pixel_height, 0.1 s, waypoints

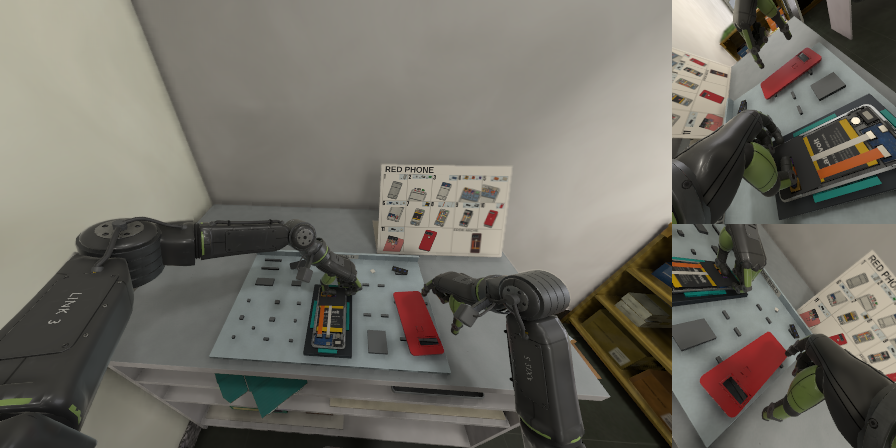R 246 488 299, -1 100 1, -37 -1 93, 61, tips 15 -5 124, 15 98 125, 6 44 74, -10 40 66, -22 39 59. L 12 531 369, -4 100 -7, -100 -4 -4, 11, tips 17 -28 106, 18 -65 108, 7 -43 68, -10 -41 60, -21 -40 55. Base. Camera 559, 0 61 79, 100 0 0

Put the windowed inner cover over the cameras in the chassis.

R438308071500500500499t500501500i500501500m500500499r500501499l501500499 L340294028500500500504t500502500i500498500m500500502r500500502l500500500 B500500500
